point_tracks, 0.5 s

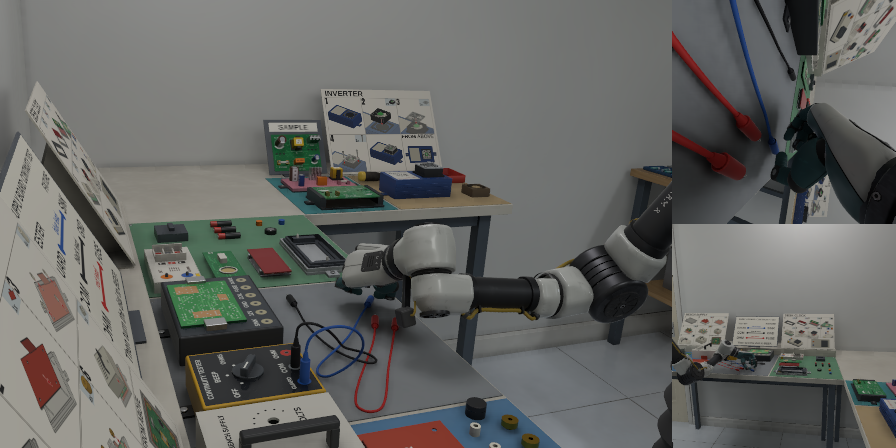R 58 123 1178, 13 44 89, -97 -14 21, 9, tips 18 29 106, 18 64 108, 6 43 74, -10 40 66, -21 39 59. Base. Camera 1328, 6 -95 -29
0: (361.7, 266.6, 1.071)
1: (376.1, 294.2, 1.175)
2: (359.8, 291.5, 1.181)
3: (0.018, 0.029, 0.106)
4: (0.018, 0.064, 0.108)
5: (0.006, 0.043, 0.074)
6: (-0.010, 0.040, 0.066)
7: (-0.021, 0.039, 0.059)
base: (0.000, 0.000, 0.000)

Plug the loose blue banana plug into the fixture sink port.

0: (361.1, 276.6, 1.077)
1: (375.7, 303.0, 1.180)
2: (359.3, 300.2, 1.186)
3: (0.018, 0.030, 0.106)
4: (0.018, 0.065, 0.108)
5: (0.006, 0.043, 0.075)
6: (-0.010, 0.040, 0.065)
